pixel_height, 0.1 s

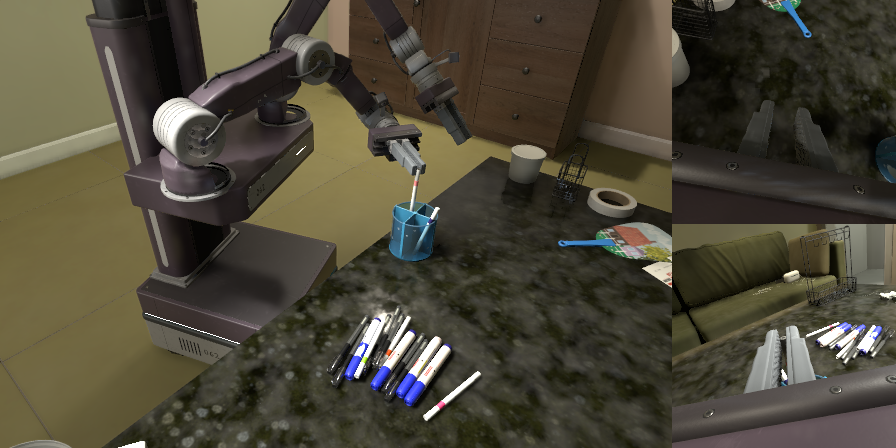R 168 439 842, 29 8 -95, -96 0 -29, 8. L 314 460 1043, 54 73 -42, -61 -1 -79, 24. Camera 633, 0 57 82, 100 0 0

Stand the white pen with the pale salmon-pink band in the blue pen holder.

R413181158501500500492 L462136173
